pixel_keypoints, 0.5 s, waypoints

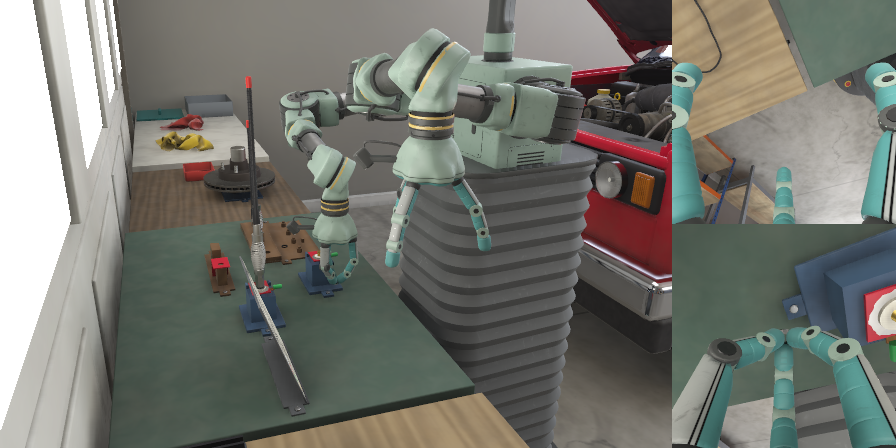R -2 115 1292, 0 94 35, 53 -30 79, 4, tips 0 -8 147, 9 6 147, -9 5 147. L 126 21 833, 1 93 36, -36 -33 87, 142, tips 0 82 147, 71 -41 147, -71 -41 147. Base. Camera 617, 0 -94 -35

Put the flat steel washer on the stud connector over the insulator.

R482444536481521537485518533t500509496i490494494m510494494 L592397501562493501618552501 B500500500
